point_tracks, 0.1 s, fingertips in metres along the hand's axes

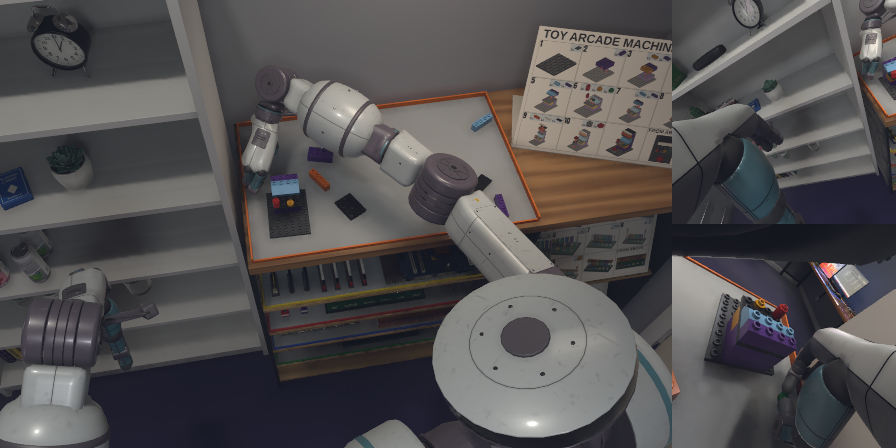R -190 -102 1471, -19 54 82, -33 75 -57, 0, tips 25 43 133, 27 72 135, 9 55 81. L -369 162 982, 0 55 83, 47 73 -49, 119, tips 21 14 152, 30 -130 154, 6 -130 154. Camera 1183, 0 -55 -83
0: (261.6, 150.2, 1.372)
1: (259.0, 178.6, 1.476)
2: (255.7, 184.5, 1.465)
3 thumb: (0.025, 0.043, 0.133)
4 index: (0.027, 0.072, 0.135)
5 middle: (0.009, 0.055, 0.081)
10: (84.3, 288.4, 0.882)
11: (122.9, 357.9, 0.949)
12: (98.1, 288.8, 1.016)
13 thumb: (0.021, 0.014, 0.152)
14 index: (0.030, -0.130, 0.154)
15 middle: (0.006, -0.130, 0.154)

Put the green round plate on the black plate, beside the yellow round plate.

0: (261.1, 147.6, 1.365)
1: (258.6, 176.4, 1.469)
2: (255.3, 182.2, 1.457)
3 thumb: (0.025, 0.047, 0.132)
4 index: (0.028, 0.070, 0.134)
5 middle: (0.009, 0.056, 0.081)
10: (84.3, 288.5, 0.882)
11: (122.8, 358.0, 0.948)
12: (98.1, 288.9, 1.016)
